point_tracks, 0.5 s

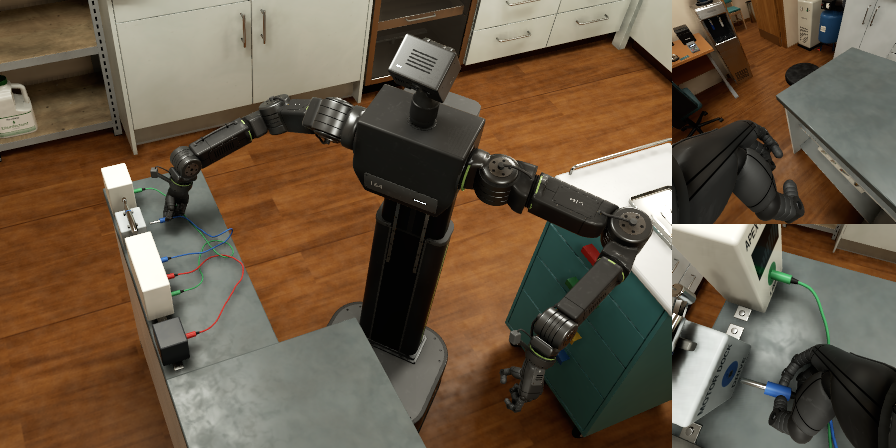R -483 -4 2160, -20 98 0, -25 -5 97, 3, tips 14 27 90, 18 48 92, 6 38 53, -9 36 46, -19 35 42. L 370 372 1675, -52 37 77, -13 -93 36, 18, tips 13 -18 90, 14 -61 92, 5 -36 62, -9 -34 55, -18 -33 50. Base. Camera 1670, 7 -66 -74
0: (174.6, 180.4, 2.160)
1: (166.1, 221.6, 2.149)
2: (165.8, 221.3, 2.171)
3: (0.014, 0.027, 0.090)
4: (0.018, 0.048, 0.092)
5: (0.006, 0.038, 0.053)
6: (-0.009, 0.036, 0.046)
7: (-0.019, 0.035, 0.042)
10: (541.5, 379.4, 1.583)
11: (500.1, 382.1, 1.682)
12: (503.6, 399.4, 1.668)
13: (0.013, -0.018, 0.090)
14: (0.014, -0.061, 0.092)
15: (0.005, -0.036, 0.062)
16: (-0.009, -0.034, 0.055)
17: (-0.018, -0.033, 0.050)
base: (0.000, 0.000, 0.000)

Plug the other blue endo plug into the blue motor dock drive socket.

0: (170.1, 181.9, 2.153)
1: (161.4, 223.3, 2.146)
2: (161.7, 222.9, 2.165)
3: (0.017, 0.041, 0.083)
4: (0.017, 0.035, 0.085)
6: (-0.009, 0.036, 0.047)
7: (-0.018, 0.035, 0.043)
10: (541.3, 379.6, 1.583)
11: (499.9, 382.3, 1.682)
12: (503.5, 399.6, 1.668)
13: (0.014, -0.018, 0.090)
14: (0.014, -0.061, 0.091)
15: (0.005, -0.037, 0.062)
